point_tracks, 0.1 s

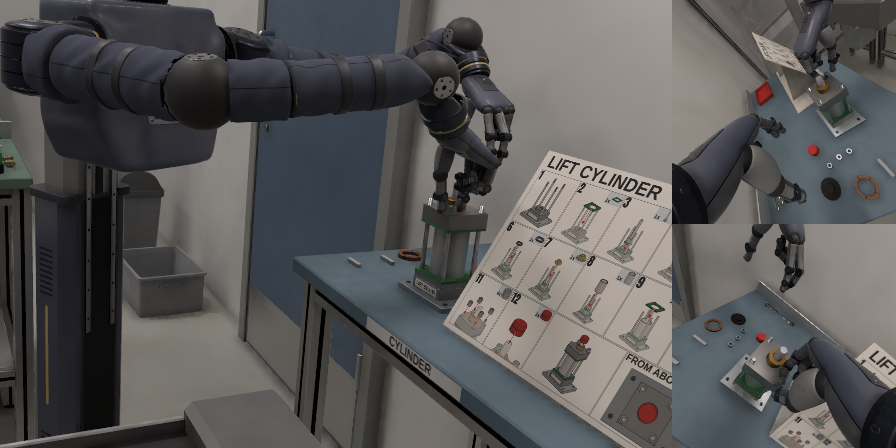R 178 -31 1175, -15 93 34, 81 -8 58, 9, tips 15 29 125, 16 64 125, 7 44 72, -10 41 65, -21 39 59. L 251 -129 1370, -9 96 26, -46 -27 84, 90, tips 15 6 124, 24 -99 125, 7 -99 125, -10 -40 66, -22 -39 59. Base. Camera 427, 9 -96 -26
0: (467.2, 127.2, 1.134)
1: (443.6, 203.5, 1.167)
2: (457.4, 202.3, 1.184)
3: (0.015, 0.029, 0.125)
4: (0.016, 0.064, 0.125)
5: (0.007, 0.044, 0.072)
6: (-0.010, 0.041, 0.065)
7: (-0.021, 0.039, 0.059)
10: (485.0, 83.4, 1.339)
11: (457.1, 145.2, 1.416)
12: (494.9, 157.1, 1.324)
13: (0.015, 0.006, 0.124)
14: (0.024, -0.099, 0.125)
15: (0.007, -0.099, 0.125)
16: (-0.010, -0.040, 0.066)
17: (-0.022, -0.039, 0.059)
base: (0.000, 0.000, 0.000)

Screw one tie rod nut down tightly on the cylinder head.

0: (467.3, 127.1, 1.134)
1: (445.6, 203.3, 1.169)
2: (455.7, 202.4, 1.182)
3: (0.015, 0.036, 0.124)
4: (0.016, 0.060, 0.125)
5: (0.007, 0.044, 0.075)
6: (-0.010, 0.040, 0.066)
7: (-0.022, 0.039, 0.058)
10: (485.1, 83.4, 1.339)
11: (457.2, 145.2, 1.417)
12: (495.0, 157.0, 1.324)
13: (0.015, 0.007, 0.124)
17: (-0.021, -0.039, 0.059)
